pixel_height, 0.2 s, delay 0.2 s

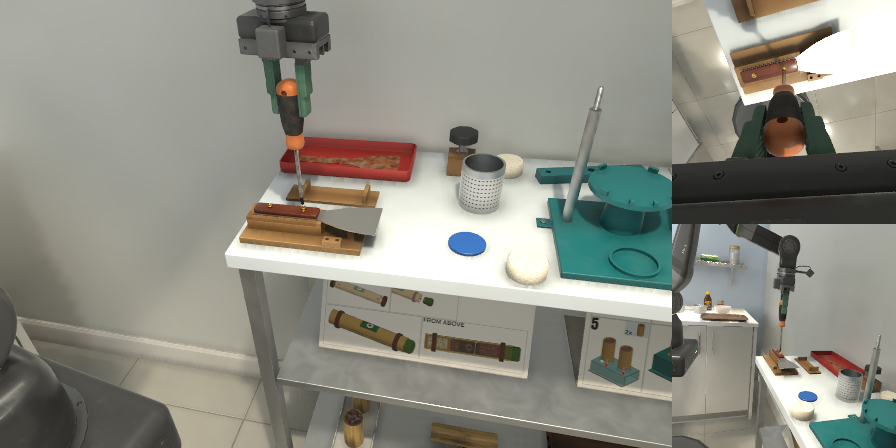R -76 267 670, 0 100 0, 93 0 -38, 31. Base. Camera 492, -3 58 82, 100 5 0

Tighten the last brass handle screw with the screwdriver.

R292103226500392500491 B500500500
